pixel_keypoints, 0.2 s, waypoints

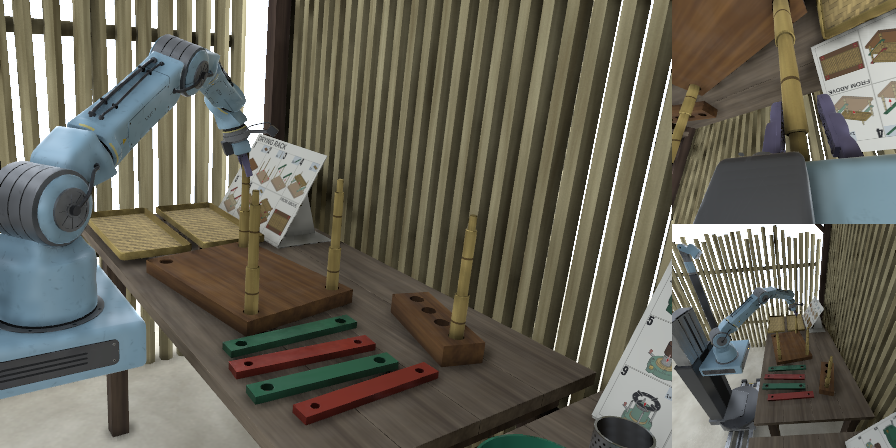R -229 -138 1573, 24 89 38, -36 -28 89, 34. Base. Camera 1308, 8 -96 -28

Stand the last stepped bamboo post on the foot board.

R397346495 B500500500
